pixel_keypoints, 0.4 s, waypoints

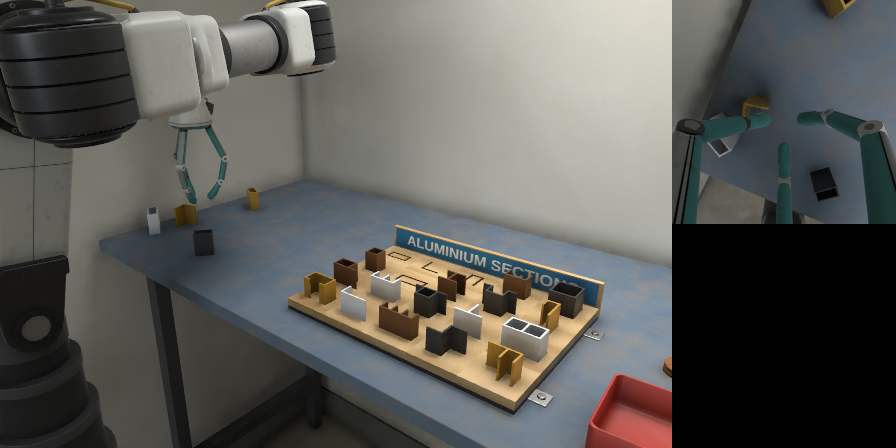R -292 -62 1150, 1 94 34, 73 22 -65, 35, tips 0 -24 199, 21 12 200, -20 12 200. Base. Camera 1217, -2 -94 -35

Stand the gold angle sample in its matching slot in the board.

R346369524349446525356454524i500500500m500500500 B500500500
